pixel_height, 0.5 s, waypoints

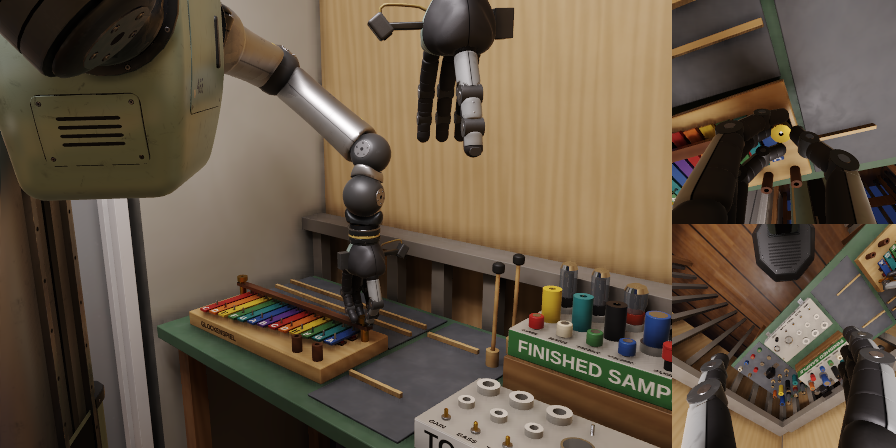R 131 65 679, 0 100 0, -4 0 100, 126, tips 0 -75 145, 23 74 147, 0 74 147, -23 74 147. L 46 446 1095, 0 100 0, 40 0 -92, 17, tips 0 15 145, 23 -4 143, 0 -20 148, -23 -3 143. Base. Camera 531, -1 24 97, 100 3 0

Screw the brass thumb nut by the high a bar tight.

R455133466500500500500 L364313086500519500485t500484493i500499500m500524490r500499500 B500500500
